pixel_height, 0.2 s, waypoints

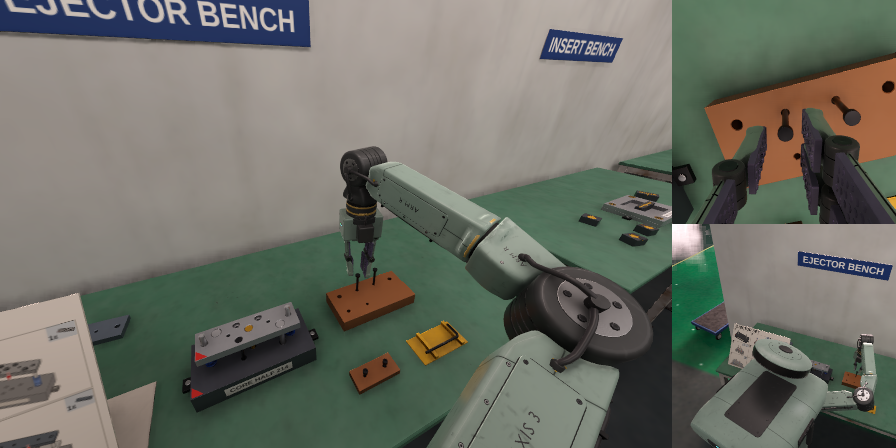R 52 390 480, 0 100 0, 98 0 18, 24. Base. Camera 495, 0 49 87, 100 0 0

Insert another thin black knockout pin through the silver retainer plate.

R357269094500500500483 B500500500
